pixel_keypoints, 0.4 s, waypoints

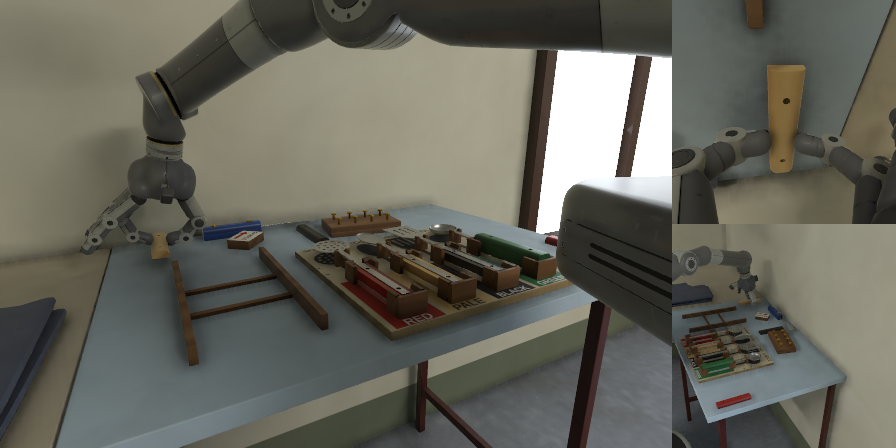R -345 35 733, -24 89 39, -89 -4 -45, 21, tips 0 -24 158, 30 112 166, 0 20 160, -30 112 167. Camera 248, -2 -97 -26

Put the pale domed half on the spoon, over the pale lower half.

R348420466351510463336509472t500506498i500488507m500492496r500493504
